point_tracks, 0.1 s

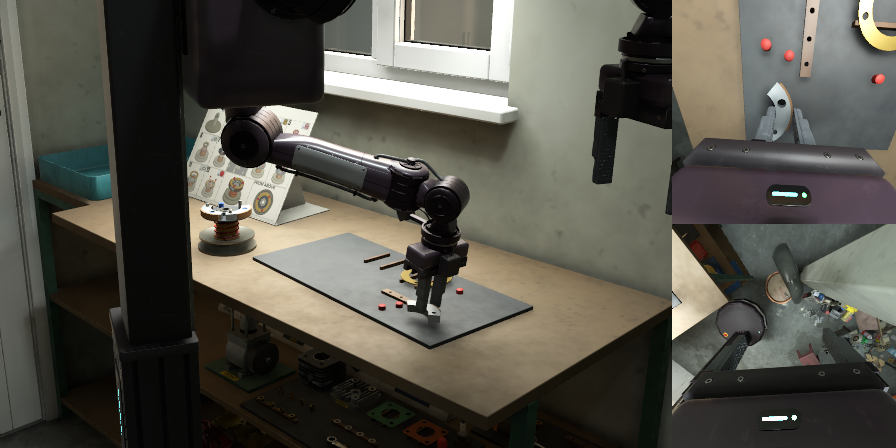R 315 -39 888, -1 95 31, 33 30 -90, 110. L 169 143 1550, -10 89 44, 80 -19 57, 24. Base. Camera 1466, 0 -95 -31
0: (651.1, 70.0, 0.850)
1: (599.3, 170.5, 0.946)
2: (680.2, 202.8, 0.830)
10: (437.8, 243.2, 1.497)
11: (436.6, 298.3, 1.562)
12: (418.7, 304.2, 1.537)
base: (0.000, 0.000, 0.000)

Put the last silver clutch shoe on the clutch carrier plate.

0: (650.8, 70.0, 0.851)
1: (599.3, 170.6, 0.946)
2: (680.2, 202.7, 0.830)
10: (437.7, 241.3, 1.495)
11: (431.5, 298.1, 1.554)
12: (423.4, 300.7, 1.542)
